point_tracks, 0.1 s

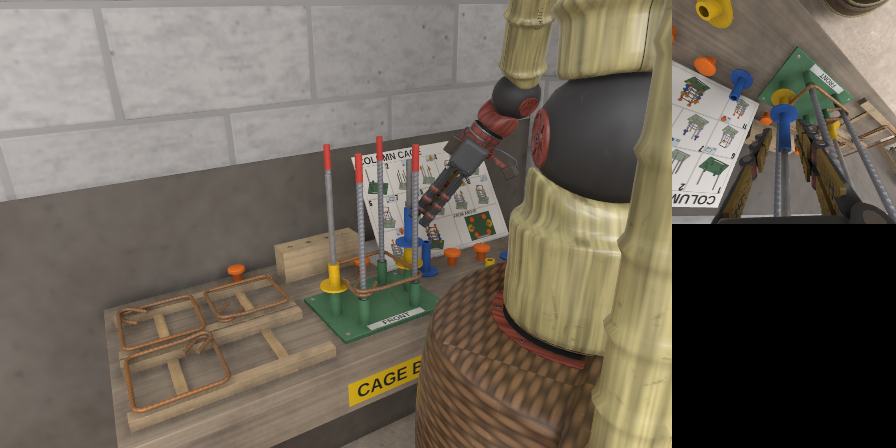R 186 -29 958, -48 72 50, -38 35 -86, 38. Base. Camera 518, -5 -94 -35
0: (460.2, 164.1, 0.898)
1: (427.3, 204.7, 0.983)
2: (421.4, 213.8, 0.933)
base: (0.000, 0.000, 0.000)

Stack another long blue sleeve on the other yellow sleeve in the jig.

0: (478.2, 154.0, 0.905)
1: (445.0, 194.8, 0.992)
2: (438.6, 203.1, 0.943)
